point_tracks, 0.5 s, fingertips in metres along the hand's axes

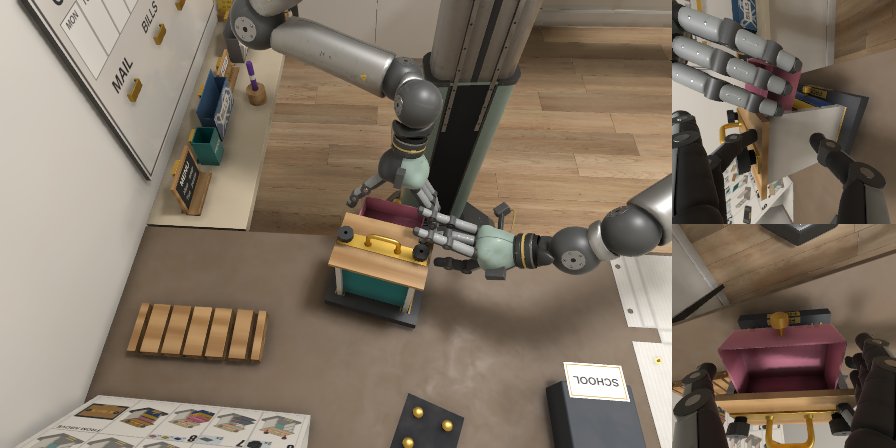R 114 -20 849, -9 75 65, 95 26 -17, 126, tips 0 -86 138, 23 84 141, 0 84 141, -23 84 141. L 187 52 807, -82 4 57, 49 56 66, 58, tips 0 39 145, 23 -99 132, 0 -37 147, -23 -103 129. Base. Camera 1661, -3 -51 -86
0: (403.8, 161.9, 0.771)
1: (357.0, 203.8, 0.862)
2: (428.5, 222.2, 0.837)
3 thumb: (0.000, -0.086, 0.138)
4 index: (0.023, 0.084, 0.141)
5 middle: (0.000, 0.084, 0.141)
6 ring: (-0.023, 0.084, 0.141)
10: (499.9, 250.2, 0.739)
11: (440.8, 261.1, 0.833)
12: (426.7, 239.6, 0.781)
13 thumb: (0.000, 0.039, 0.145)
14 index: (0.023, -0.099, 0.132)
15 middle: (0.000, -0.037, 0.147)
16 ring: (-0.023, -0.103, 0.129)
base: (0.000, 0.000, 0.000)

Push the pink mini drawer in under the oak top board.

0: (408.7, 148.8, 0.786)
1: (361.9, 191.5, 0.876)
2: (432.4, 209.0, 0.853)
3 thumb: (0.000, -0.086, 0.139)
10: (499.7, 251.1, 0.742)
11: (440.1, 260.4, 0.833)
12: (428.3, 243.2, 0.791)
13 thumb: (0.000, 0.040, 0.145)
14 index: (0.023, -0.103, 0.128)
15 middle: (0.000, -0.022, 0.145)
